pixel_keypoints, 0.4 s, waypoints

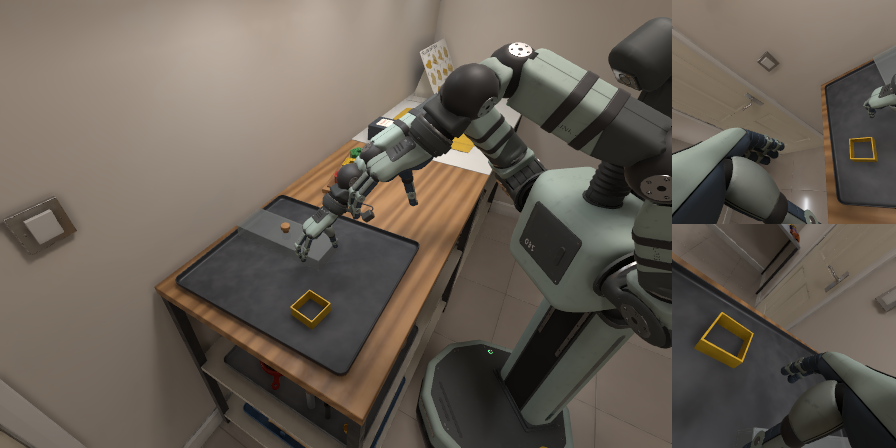R -43 67 863, 0 78 63, -88 30 -36, 80, tips 12 -7 104, 20 85 105, 5 86 105, -8 34 56. L 78 -34 556, 1 78 63, 99 -10 11, 81, tips 13 10 103, 18 -89 104, 3 -89 105, -11 -90 102. Base. Camera 1547, 0 -78 -63

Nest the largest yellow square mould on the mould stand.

R472528417488570434459601413t500500500i500499500m500500500r500500500 L554364499576464500517472500 B500500500
